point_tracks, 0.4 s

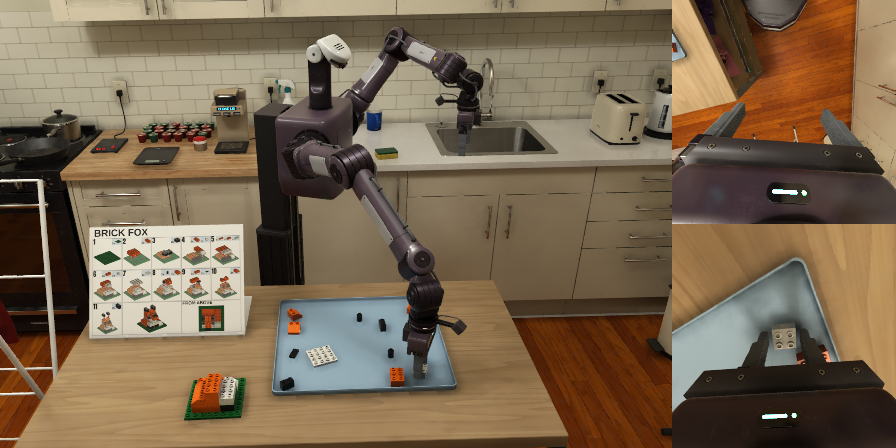R 207 350 1469, 1 90 44, -35 42 -84, 44. L 412 -250 1927, 1 89 45, 30 -43 85, 110. Base. Camera 993, -2 -90 -44
0: (421.9, 325.6, 1.416)
1: (422.4, 357.9, 1.496)
2: (416.3, 374.2, 1.442)
10: (466.3, 108.5, 1.873)
11: (465.6, 138.9, 1.982)
12: (460.6, 151.8, 1.872)
base: (0.000, 0.000, 0.000)

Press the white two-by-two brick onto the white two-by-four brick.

0: (421.8, 325.7, 1.415)
1: (420.6, 362.9, 1.479)
2: (418.3, 369.1, 1.458)
10: (466.3, 108.6, 1.873)
11: (465.6, 138.9, 1.982)
12: (460.7, 151.8, 1.872)
